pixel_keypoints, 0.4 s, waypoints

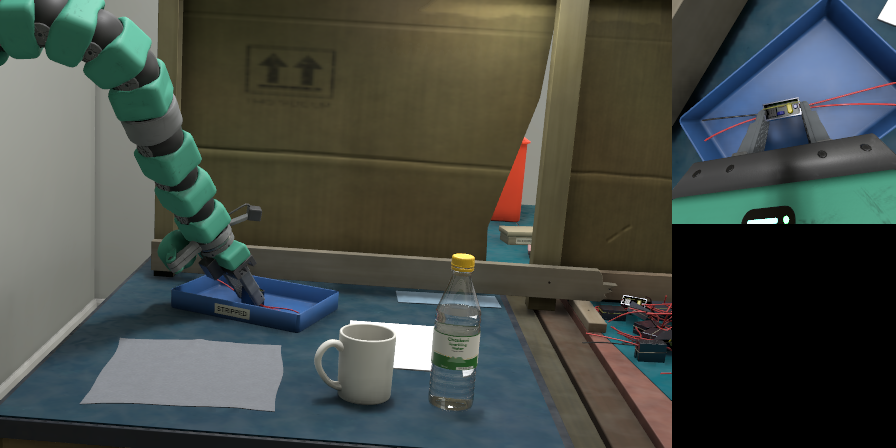R -159 128 1688, 40 76 52, 62 19 -76, 44. Camera 512, 6 -98 -21

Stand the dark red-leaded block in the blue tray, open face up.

R383530500401594503424610497
